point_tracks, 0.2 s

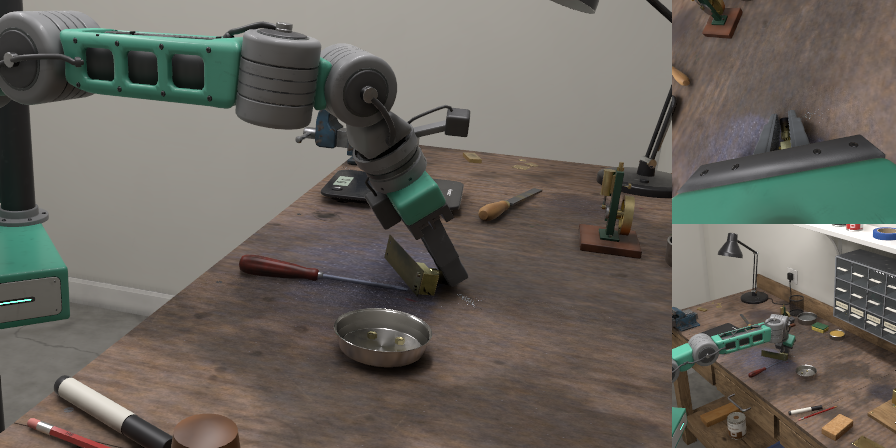R 134 51 895, 45 73 52, 25 45 -86, 17. Camera 338, 6 -95 -31
0: (407.9, 189.6, 0.834)
1: (443.6, 258.4, 0.911)
2: (455.4, 274.3, 0.880)

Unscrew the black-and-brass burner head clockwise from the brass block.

0: (405.4, 186.1, 0.842)
1: (445.7, 261.5, 0.907)
2: (452.6, 268.8, 0.889)
